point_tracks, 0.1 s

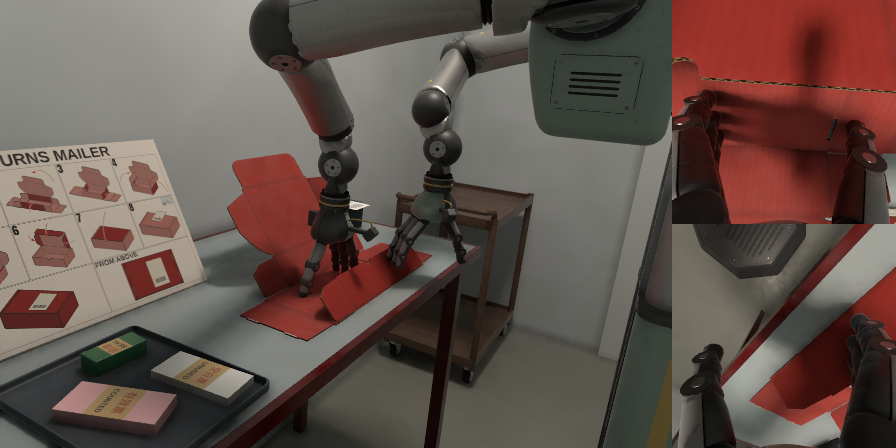R 197 71 1082, -7 96 28, -97 0 -24, 126, tips 0 -76 145, 23 74 146, 0 74 146, -23 78 145. L -19 109 1030, -10 94 31, -54 21 -82, 126, tips 0 76 145, 23 -75 146, 0 -74 147, -23 -74 147. Base. Camera 407, 6 -96 -28
0: (434.6, 201.7, 1.048)
1: (459.1, 256.0, 1.099)
2: (395.2, 257.2, 1.064)
3: (0.000, -0.076, 0.145)
4: (0.023, 0.074, 0.146)
5: (0.000, 0.074, 0.146)
6: (-0.023, 0.078, 0.145)
10: (331.4, 220.7, 0.993)
11: (304.3, 288.4, 0.970)
12: (344.3, 266.7, 1.090)
13: (0.000, 0.076, 0.145)
14: (0.023, -0.075, 0.146)
15: (0.000, -0.074, 0.147)
16: (-0.023, -0.074, 0.147)
base: (0.000, 0.000, 0.000)

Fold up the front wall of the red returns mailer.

0: (450.0, 202.8, 1.034)
1: (474.7, 257.5, 1.084)
2: (410.1, 259.1, 1.051)
3: (0.000, -0.075, 0.145)
6: (-0.023, 0.076, 0.146)
10: (332.2, 228.6, 0.993)
11: (305.7, 295.4, 0.975)
12: (344.6, 274.6, 1.086)
13: (0.000, 0.063, 0.150)
14: (0.023, -0.062, 0.151)
15: (0.000, -0.071, 0.148)
